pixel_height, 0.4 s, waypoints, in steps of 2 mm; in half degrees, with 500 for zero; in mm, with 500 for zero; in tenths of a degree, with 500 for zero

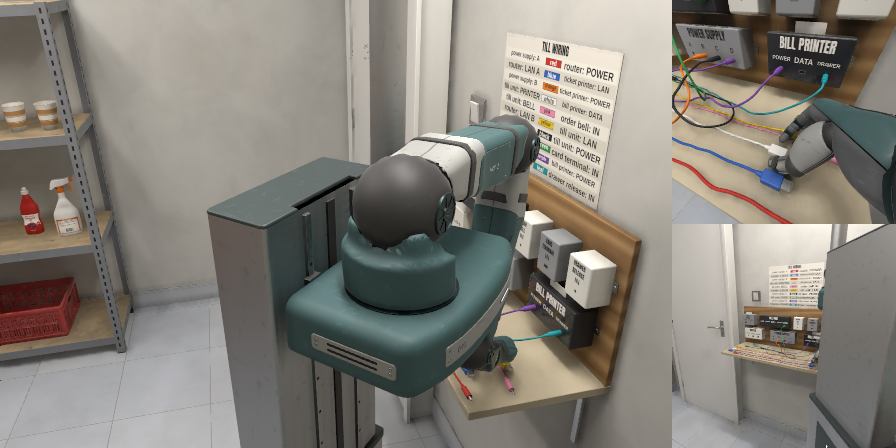R 290 765 961, -16 79 59, 96 0 27, 14, tips 13 26 124, 15 67 125, 7 44 74. Base. Camera 1664, -1 41 91, 100 3 0

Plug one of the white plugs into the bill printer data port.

R482361445500500500501t502500500i499499500m500500500 B500500500
